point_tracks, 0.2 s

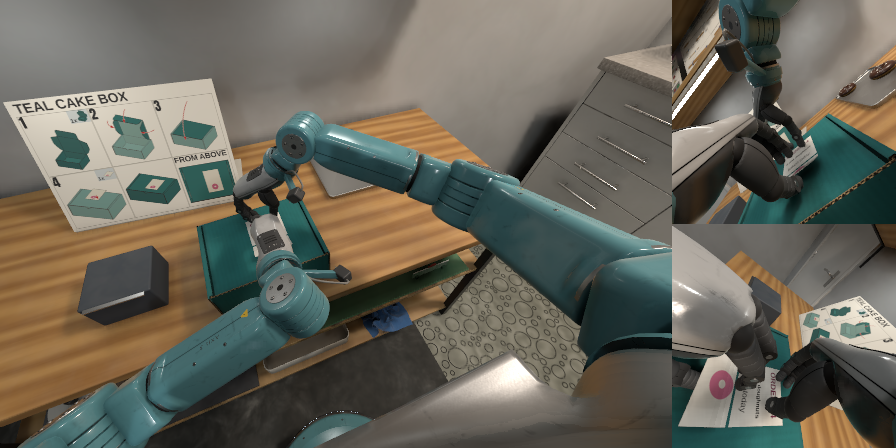R -163 -16 583, -1 63 78, -100 -8 5, 26, tips 16 26 125, 21 67 125, 4 67 125. L -129 35 530, -25 19 95, 41 91 -7, 28, tips 15 -23 124, 21 -66 125, 4 -67 125. Base. Camera 536, 0 -63 -77
0: (246.9, 173.3, 0.490)
1: (270.7, 216.6, 0.582)
2: (250.2, 214.9, 0.584)
3: (0.016, 0.026, 0.125)
4: (0.021, 0.067, 0.125)
5: (0.004, 0.067, 0.125)
10: (271.8, 230.6, 0.416)
11: (275.0, 251.5, 0.529)
12: (265.5, 229.3, 0.532)
13: (0.015, -0.023, 0.124)
14: (0.021, -0.066, 0.125)
15: (0.004, -0.067, 0.125)
base: (0.000, 0.000, 0.000)

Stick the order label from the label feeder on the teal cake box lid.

0: (248.0, 176.2, 0.495)
1: (271.5, 218.7, 0.587)
2: (251.2, 217.1, 0.589)
3: (0.015, 0.027, 0.125)
10: (267.7, 221.1, 0.421)
11: (276.3, 253.9, 0.526)
12: (265.9, 230.0, 0.538)
13: (0.015, -0.018, 0.125)
